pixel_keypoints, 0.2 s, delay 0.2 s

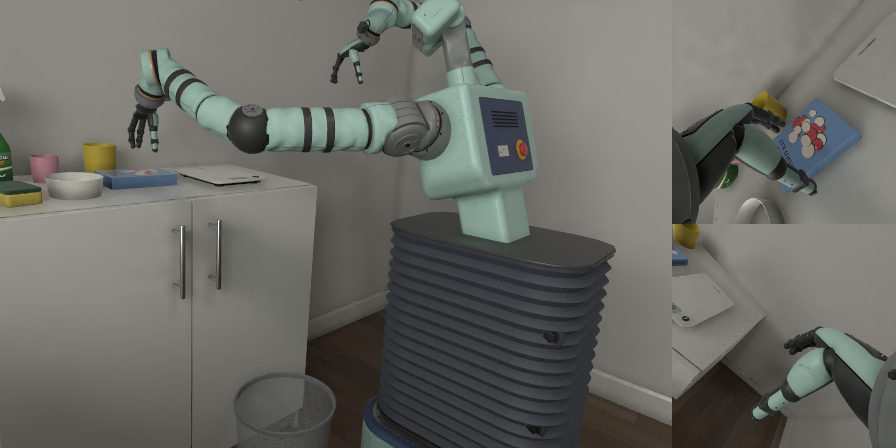R 30 -400 1354, -7 97 25, -73 -22 64, 81, tips 13 -10 103, 18 89 104, 3 90 105. L -453 -186 1160, -7 97 24, 72 22 -66, 80, tips 13 8 104, 18 -85 105, 4 -85 105. Camera 1039, 7 -97 -25

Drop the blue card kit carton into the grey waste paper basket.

R513216499523285499496283499 L305309510316390508296382512t500513494i500484492m500485494
